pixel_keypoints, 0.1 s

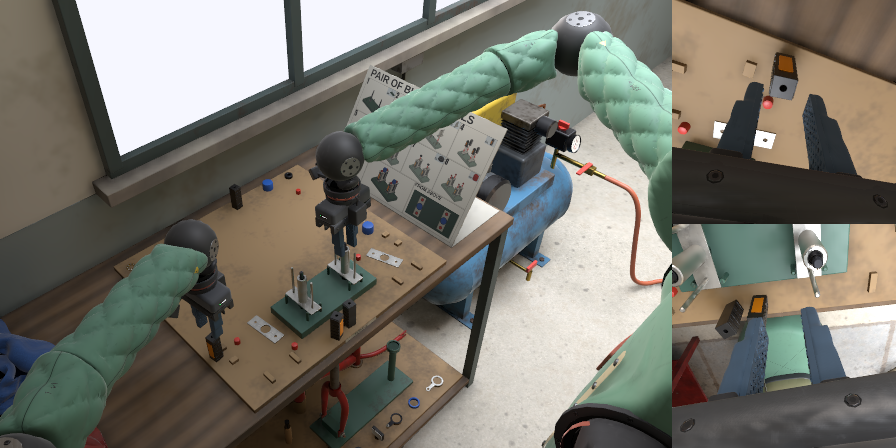R 19 42 1270, 6 78 62, 65 -50 57, 27. L -239 191 1203, 1 75 67, -78 -41 47, 32. Camera 1050, -1 -75 -66

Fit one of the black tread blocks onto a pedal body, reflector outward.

R503490497500573495517556493 L364585501
